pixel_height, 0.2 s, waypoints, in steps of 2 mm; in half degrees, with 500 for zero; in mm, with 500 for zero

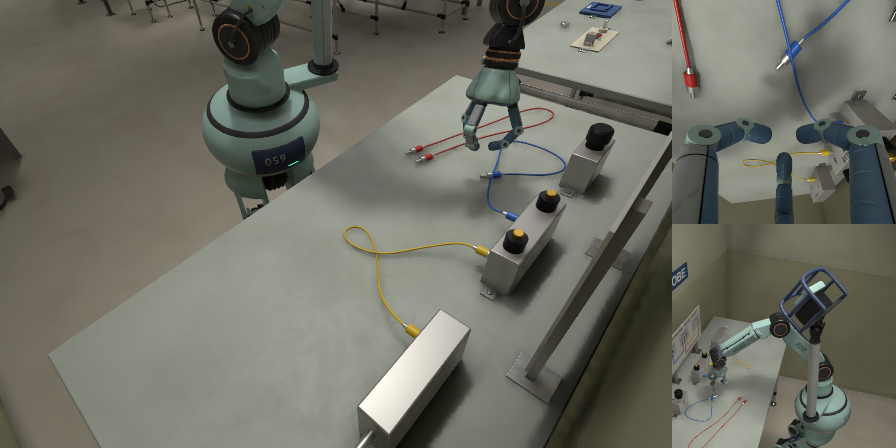R 254 465 660, -14 95 -29, 30 -24 -92, 30, tips 0 -23 132, 20 12 133, -20 12 133. Camera 1430, -5 71 71, 100 6 0

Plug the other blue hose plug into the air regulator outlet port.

R481144482503534498501t500500500i500500500m500500500
